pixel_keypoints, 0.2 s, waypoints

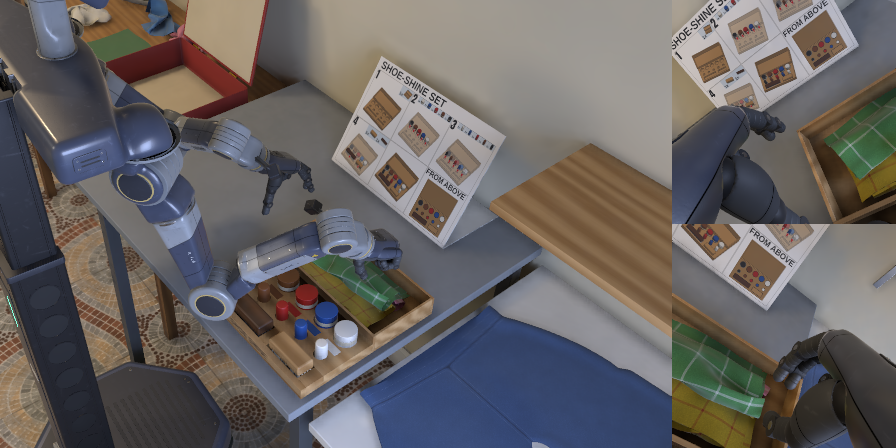R 74 90 1597, -2 67 74, 76 -47 45, 31, tips 15 25 124, 23 70 125, 6 71 125, -10 41 65, -22 39 59. L -106 -57 1719, 3 74 68, -75 46 -47, 96, tips 15 12 123, 24 -106 124, 6 -106 125, -10 -40 66, -21 -39 59. Base. Camera 1290, 4 -74 -67

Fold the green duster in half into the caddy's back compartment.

R539508502525576502545556503t500496500i500503500m500503500r500500501l501500500 L435381506419464506460429506t500499500i500500500m500500500r500500501l501500499 B500500500
